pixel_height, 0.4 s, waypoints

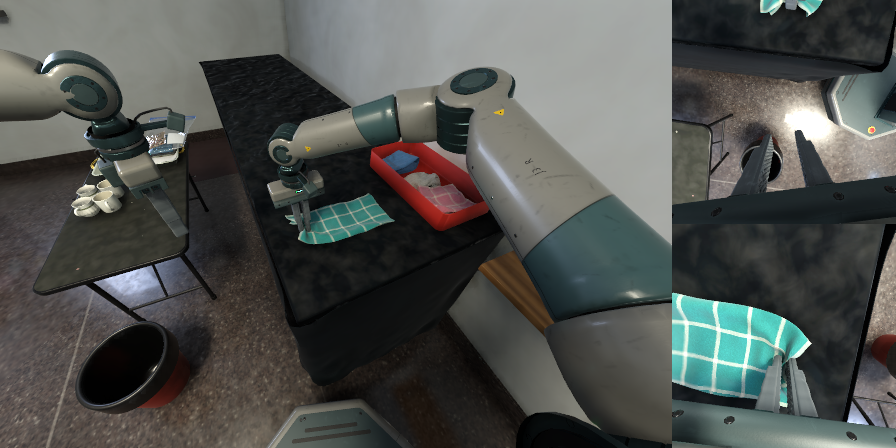R -90 510 480, 4 100 2, -91 5 -40, 9. L -331 362 350, 0 100 0, 65 0 -76, 35. Base. Head -6 46. Camera 523, 0 72 70, 100 0 0

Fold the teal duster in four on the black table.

R304226015500501500496 L176223162500499500500 B500500501
